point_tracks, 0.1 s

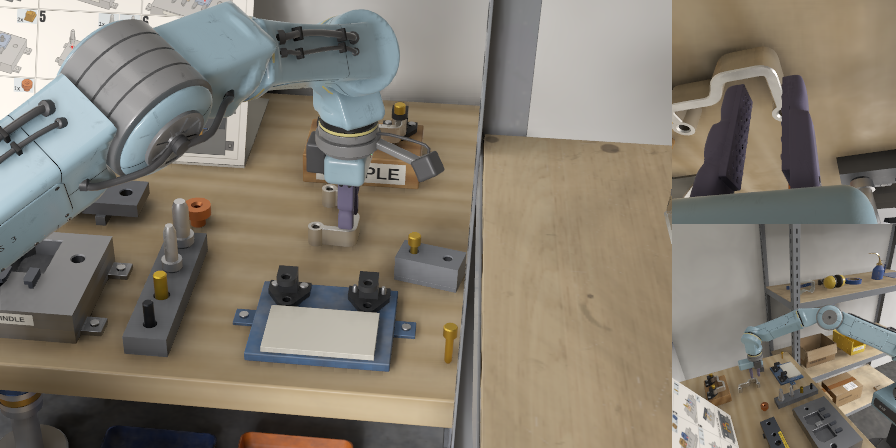R 12 -10 1245, -1 84 55, -18 54 -83, 21. Camera 719, 1 -84 -55
0: (347.7, 118.4, 1.180)
1: (349.0, 204.8, 1.262)
2: (342.6, 224.1, 1.229)

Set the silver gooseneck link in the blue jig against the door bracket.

0: (340.2, 124.2, 1.186)
1: (342.0, 209.7, 1.268)
2: (335.4, 229.1, 1.235)
